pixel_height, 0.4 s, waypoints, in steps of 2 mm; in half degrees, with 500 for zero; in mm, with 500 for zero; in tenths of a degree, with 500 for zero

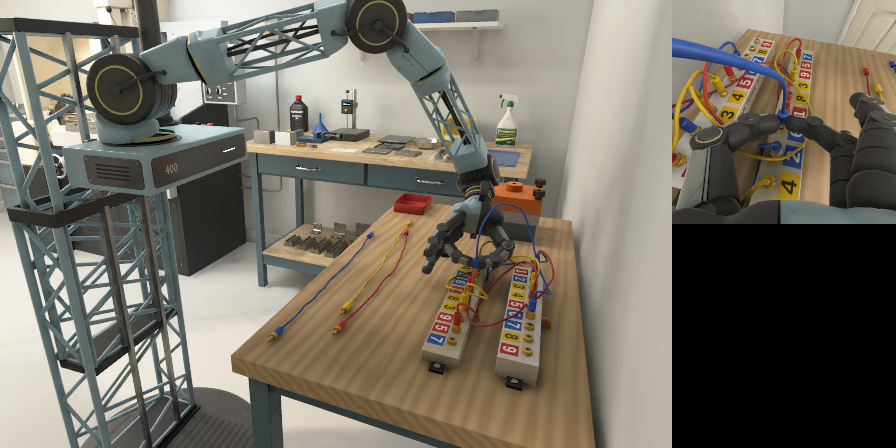R 288 403 854, -23 49 -84, -97 -3 25, 4, tips 0 -17 159, 30 94 176, 0 11 162, -30 94 176. Base. Camera 1350, 0 35 94, 100 0 0

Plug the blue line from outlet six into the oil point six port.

R472267469501500500496t500510494i500500500m500483489r500500500
